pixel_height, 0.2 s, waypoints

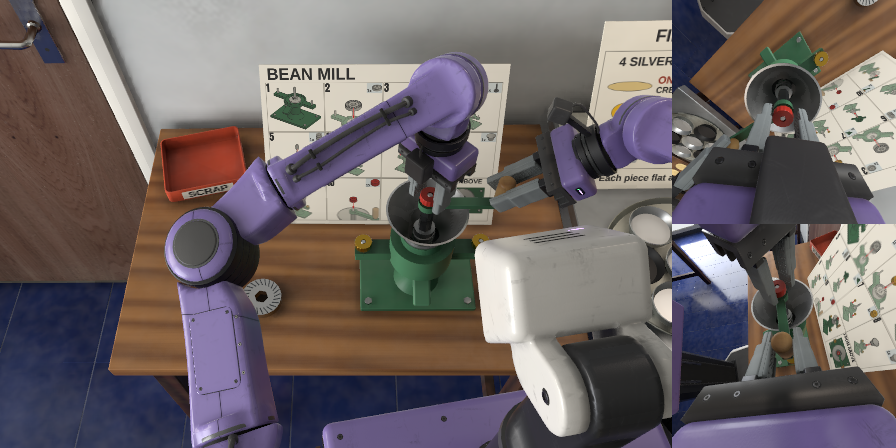R 214 714 506, -77 64 1, 2 0 100, 27. L 115 719 509, 0 100 0, -68 0 73, 35. Base. Camera 979, -2 84 54, 100 3 0

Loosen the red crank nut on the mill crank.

R499191265500500500473 L429194260500501500469 B500500500
